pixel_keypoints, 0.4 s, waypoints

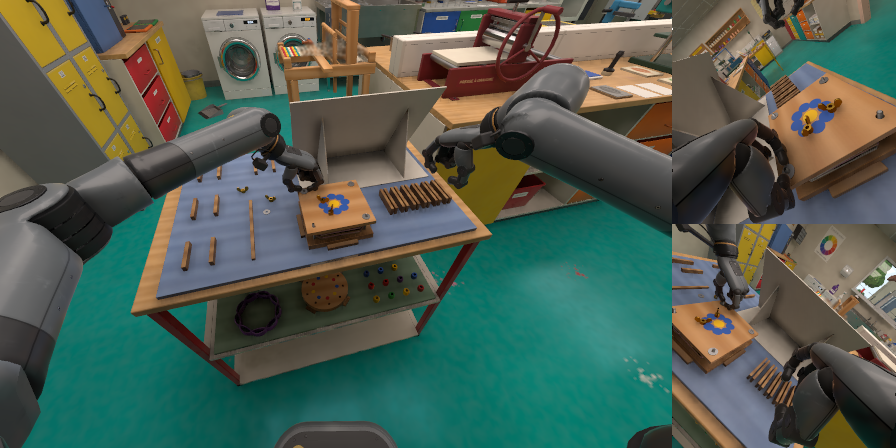R 230 -101 549, 0 68 73, -40 -67 62, 17, tips 17 23 108, 26 70 109, 6 43 75, -13 40 67. L -84 -93 699, 1 68 73, -94 26 -23, 4, tips 16 -31 108, 25 -57 109, 6 -45 64, -14 -43 57. Base. Head 0 47. Camera 521, 0 -68 -73

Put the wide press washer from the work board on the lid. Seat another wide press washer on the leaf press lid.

R625349502612437498598421505t500500500i500500500m500500499r500500499 L464392504462452501476447506t502511501i501487500m500501510r500502510 B500500500 E501500
